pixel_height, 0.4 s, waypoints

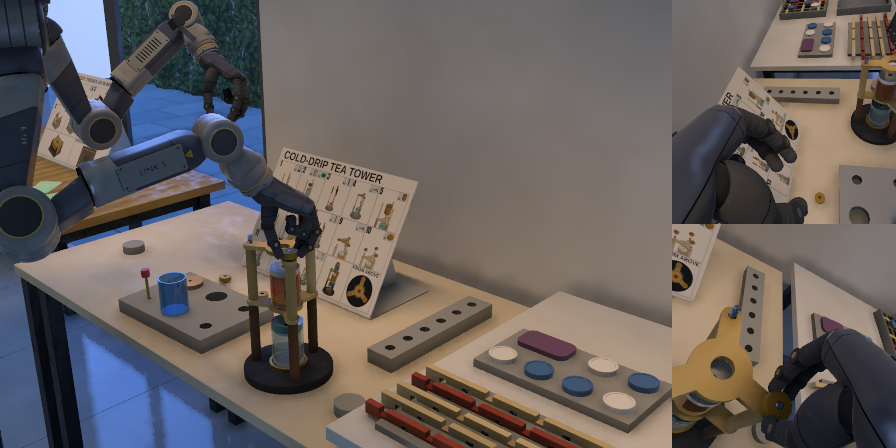R -86 507 1255, 0 100 1, 92 0 39, 19, tips 16 29 125, 24 62 126, 7 64 126, -10 41 56, -22 41 51. L -248 376 1697, -11 91 -41, -96 0 27, 32, tips 15 -24 124, 24 -70 125, 6 -70 125, -10 -40 66, -21 -39 60. Base. Camera 772, -1 35 94, 100 2 0

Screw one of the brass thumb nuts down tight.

R290249265499595500485t500517495i498493498m499492496r500502499l500500500 L221113396500500500501i500499500m500501500r500500499l500500500 B500500500
